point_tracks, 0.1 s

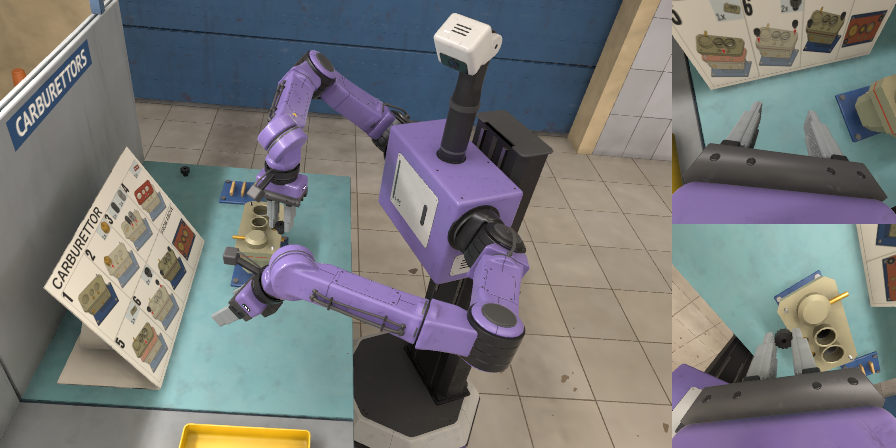R -117 -4 1176, -8 76 65, -94 -27 21, 24. L -203 160 1063, -64 37 67, 44 -54 72, 60. Base. Camera 929, 8 -77 -64
0: (281.1, 175.6, 1.099)
1: (290.0, 224.1, 1.172)
2: (271.0, 218.5, 1.181)
10: (264.1, 287.1, 0.982)
11: (241.6, 292.4, 1.092)
12: (217.7, 319.3, 1.034)
base: (0.000, 0.000, 0.000)

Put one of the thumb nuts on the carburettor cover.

0: (273.1, 182.6, 1.085)
1: (280.6, 230.5, 1.159)
2: (264.5, 226.4, 1.165)
10: (264.1, 287.0, 0.982)
11: (241.5, 292.2, 1.092)
12: (217.7, 319.1, 1.034)
base: (0.000, 0.000, 0.001)
